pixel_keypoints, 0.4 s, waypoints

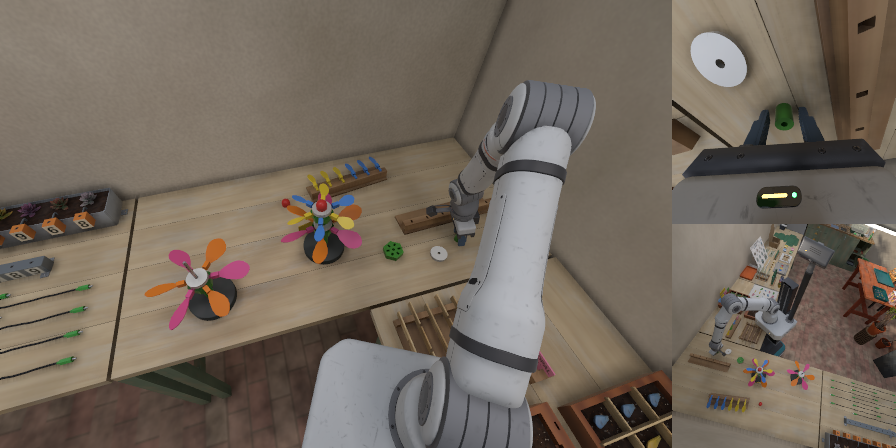R 397 39 945, 25 58 78, 0 -80 59, 41. Base. Head 11 53. Camera 801, 0 -60 -80

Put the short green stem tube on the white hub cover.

R625483500623525507620509493 B500500500 E500499
